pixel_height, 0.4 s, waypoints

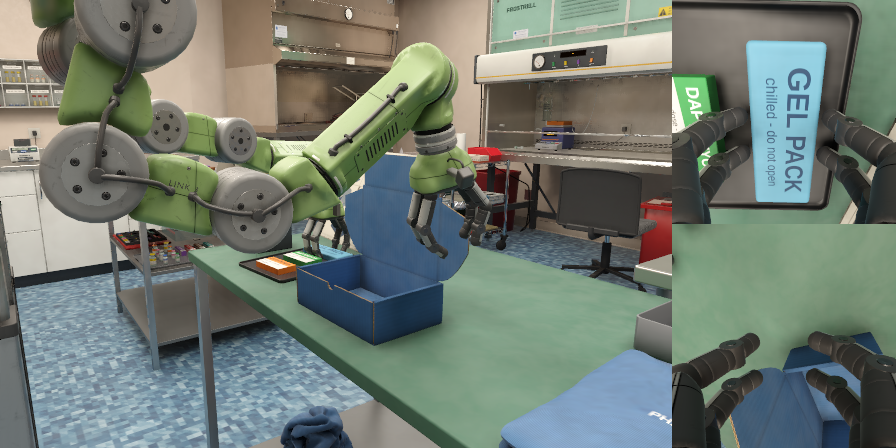R 180 197 779, 23 96 16, -94 26 -23, 39, tips 18 -27 147, 18 28 146, -18 27 147, -18 -28 147. L -28 364 1334, 0 100 0, 77 0 64, 62, tips 19 39 147, 18 -39 146, -18 -38 146, -18 38 146. Base. Camera 383, 0 21 98, 100 1 0

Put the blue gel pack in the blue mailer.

R452239186500500500501t500500500i500500500m500500500r500499500 L327250019500500500492t500494500i500506500m500506500r500494500 B500500500
